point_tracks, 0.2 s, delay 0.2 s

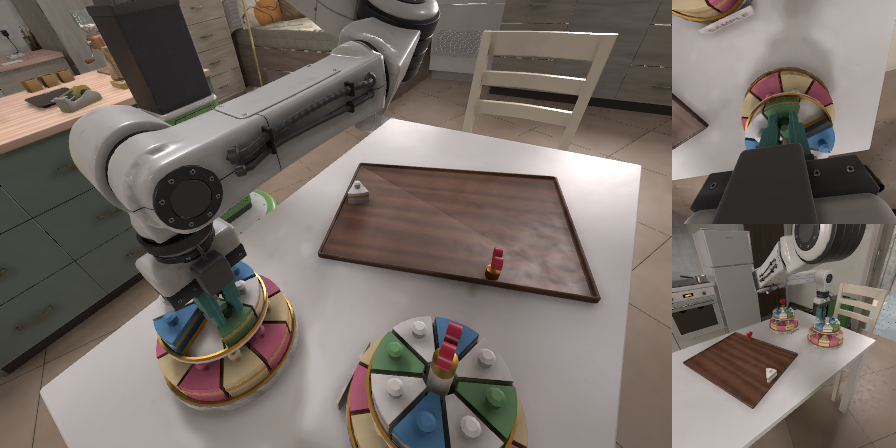R -147 111 408, 10 75 66, -62 56 -55, 16. Base. Camera 484, -10 -74 -66
0: (185.3, 242.9, 0.329)
1: (234.1, 297.5, 0.418)
2: (211.7, 317.0, 0.398)
base: (0.000, 0.000, 0.000)

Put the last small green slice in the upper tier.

0: (185.5, 243.3, 0.329)
1: (238.7, 294.0, 0.422)
2: (207.0, 321.6, 0.394)
